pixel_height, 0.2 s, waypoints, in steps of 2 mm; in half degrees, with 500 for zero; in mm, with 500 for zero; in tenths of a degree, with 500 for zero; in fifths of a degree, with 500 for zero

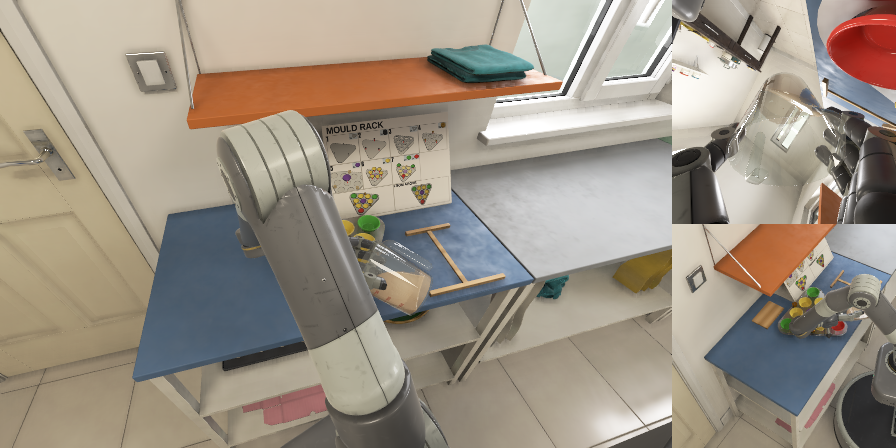R 90 531 433, 96 14 -23, 14 47 87, 106, tips 0 -64 176, 30 60 178, 0 66 178, -30 58 178. Base. Head -31 42. Camera 1419, 0 67 74, 100 0 0

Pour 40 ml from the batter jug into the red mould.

R374268444497500492486t500531498i500480499m500481500r500481499 B500500500 E505499
